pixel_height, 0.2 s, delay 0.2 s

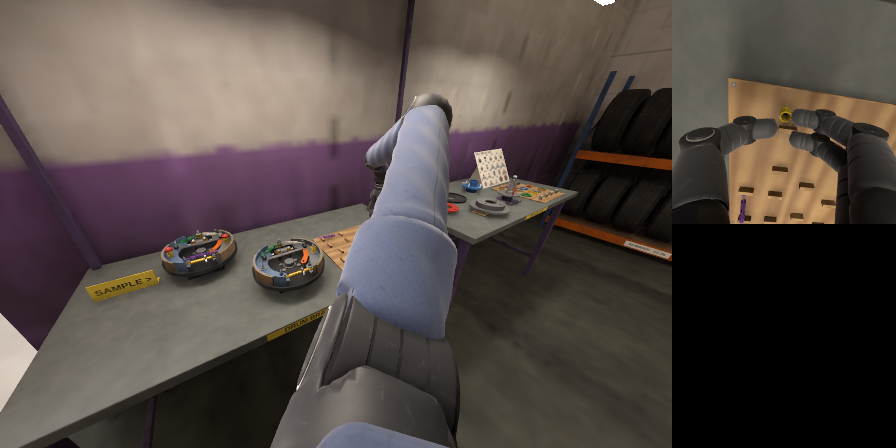R 220 525 1052, 1 100 -1, 59 -1 -81, 14, tips 0 -19 158, 15 18 160, -15 18 160. Base. Head -76 27. Camera 577, 0 46 89, 100 0 0

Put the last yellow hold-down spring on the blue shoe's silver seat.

R377221046501500500506t500497500i500503500m500503500 B500500500
